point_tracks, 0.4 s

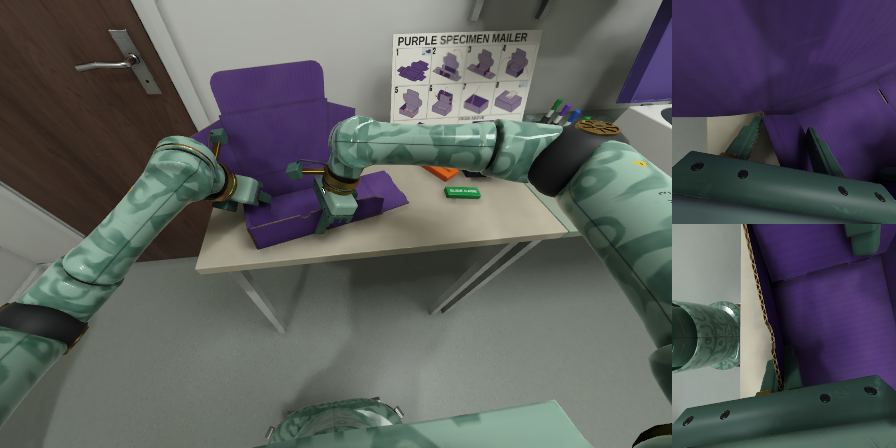R -36 7 507, -32 67 67, -34 -74 58, 3. L -197 -66 531, 11 6 99, 97 21 -12, 61. Base. Head -7 52. Camera 421, 0 -62 -79
0: (336.4, 184.4, 0.427)
1: (320.6, 229.9, 0.500)
2: (317.6, 222.3, 0.513)
10: (220.7, 183.4, 0.412)
11: (267.8, 198.5, 0.526)
12: (236.3, 191.8, 0.536)
base: (0.000, 0.000, 0.000)
head: (-0.120, 0.908)

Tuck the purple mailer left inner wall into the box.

0: (335.4, 185.9, 0.430)
1: (320.2, 230.4, 0.505)
2: (317.7, 223.8, 0.517)
10: (228.6, 185.1, 0.412)
11: (266.8, 199.1, 0.533)
12: (233.4, 200.1, 0.529)
